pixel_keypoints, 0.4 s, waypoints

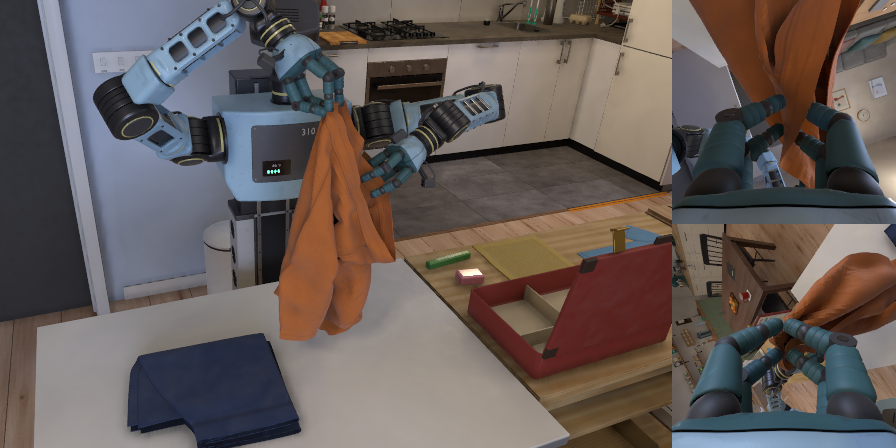R -10 -205 1039, 60 80 6, -66 44 61, 0, tips 19 -8 128, 19 7 127, -19 8 128, -19 -8 128. L 64 -77 1178, -76 61 -23, 39 14 -91, 0, tips 19 9 128, 19 -5 128, -19 -6 128, -19 7 128. Base. Camera 1677, 4 -88 -47

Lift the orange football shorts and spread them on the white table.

R452242509492323500486333501t499521488i500470479m500469478r500531477 L578352482542420491540421492t500478487i500531476m500533475r500468475 B499500500
